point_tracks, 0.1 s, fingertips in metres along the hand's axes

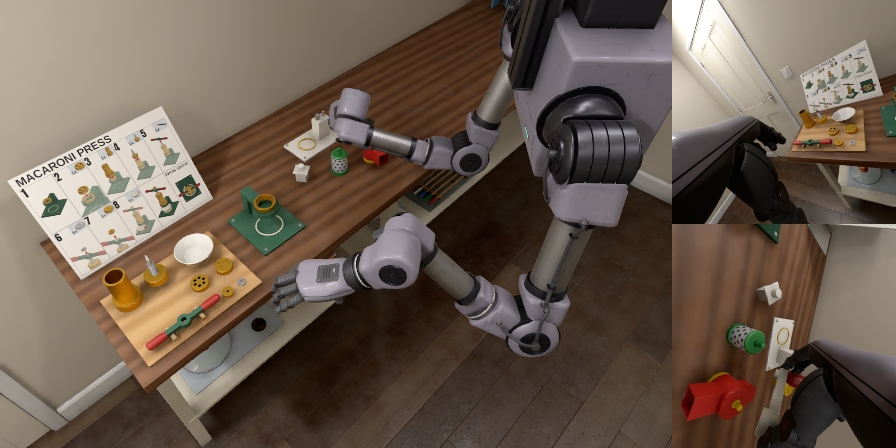R 58 -294 1408, 52 -8 85, -85 2 53, 85, tips 15 -1 125, 25 97 125, 5 100 125, -12 42 56, -28 39 51. L -51 132 913, -24 56 79, 97 21 14, 96, tips 15 12 123, 26 -105 124, 5 -106 125, -16 -106 122, -40 -102 103. Base. Camera 1854, -3 -66 -75
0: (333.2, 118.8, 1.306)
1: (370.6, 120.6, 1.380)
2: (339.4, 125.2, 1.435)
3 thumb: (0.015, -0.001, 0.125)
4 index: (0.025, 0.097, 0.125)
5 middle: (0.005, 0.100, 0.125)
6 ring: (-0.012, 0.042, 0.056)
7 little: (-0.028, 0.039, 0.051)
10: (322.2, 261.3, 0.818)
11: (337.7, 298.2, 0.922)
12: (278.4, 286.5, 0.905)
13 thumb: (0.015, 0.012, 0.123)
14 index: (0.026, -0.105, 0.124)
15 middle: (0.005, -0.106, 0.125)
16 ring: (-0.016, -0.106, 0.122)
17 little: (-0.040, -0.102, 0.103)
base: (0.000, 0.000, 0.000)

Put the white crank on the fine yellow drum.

0: (333.4, 118.2, 1.320)
1: (369.9, 120.7, 1.392)
2: (344.2, 119.9, 1.443)
3 thumb: (0.020, 0.053, 0.115)
4 index: (0.023, 0.070, 0.126)
5 middle: (0.005, 0.073, 0.123)
6 ring: (-0.011, 0.041, 0.057)
7 little: (-0.027, 0.040, 0.051)
10: (322.2, 261.2, 0.818)
11: (337.7, 298.1, 0.922)
12: (278.5, 286.4, 0.905)
